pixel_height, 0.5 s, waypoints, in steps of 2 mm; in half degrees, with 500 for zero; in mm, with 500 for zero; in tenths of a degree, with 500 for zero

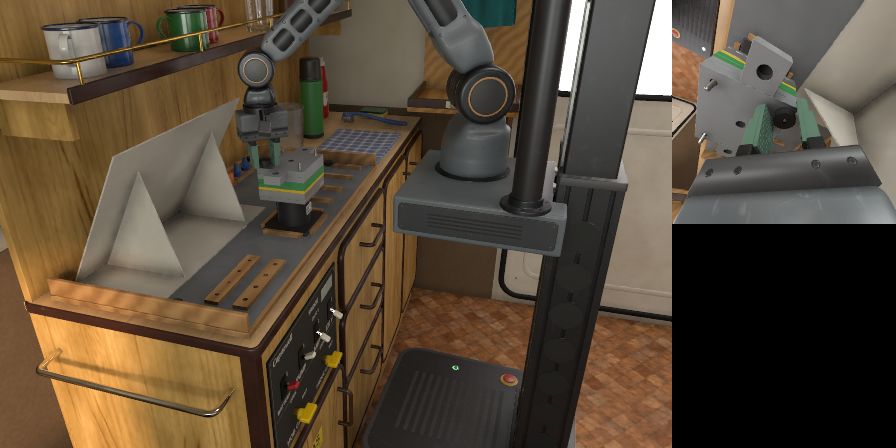R -157 366 1071, 0 100 1, -93 0 -37, 32. Base. Camera 1341, -1 44 90, 100 2 0

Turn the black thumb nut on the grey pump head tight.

R264159487500506500487 B500500500
